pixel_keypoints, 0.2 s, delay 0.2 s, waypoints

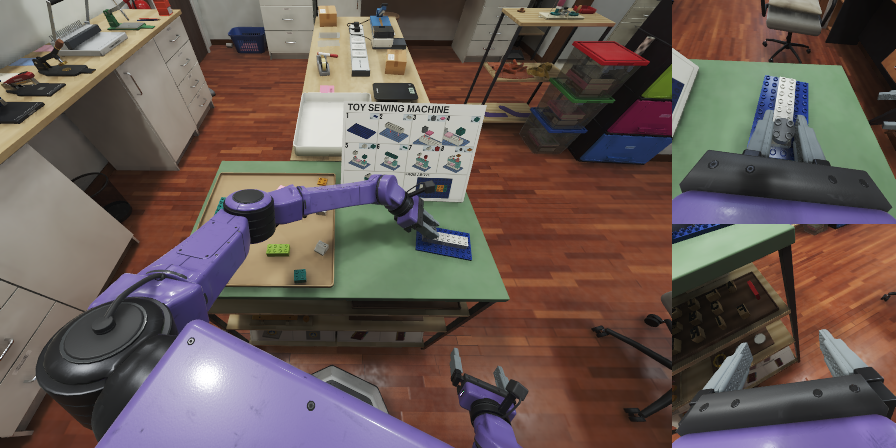R 351 351 627, 32 -27 91, 92 31 -23, 94. L 282 16 731, 78 50 38, -23 79 -57, 30. Base. Head 23 54. Camera 1432, 0 -59 -81

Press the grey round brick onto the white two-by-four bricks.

R649775500615693500662723500 L566479518593519521593503513 B500500500 E498499
